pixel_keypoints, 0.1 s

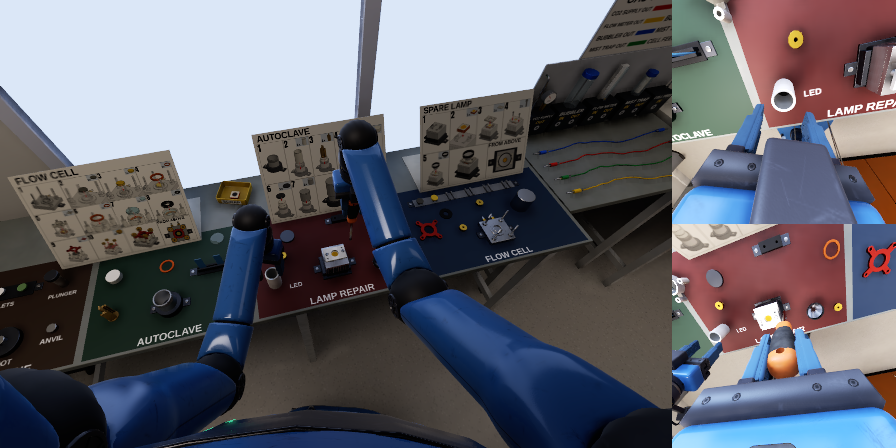R 42 -39 818, 0 57 82, 99 -12 8, 32. L -184 121 887, 0 57 82, 99 11 -8, 56. Base. Camera 910, 0 -57 -82

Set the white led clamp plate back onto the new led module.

R510440493505488494512487492 L423532499445567501417563498 B500500500
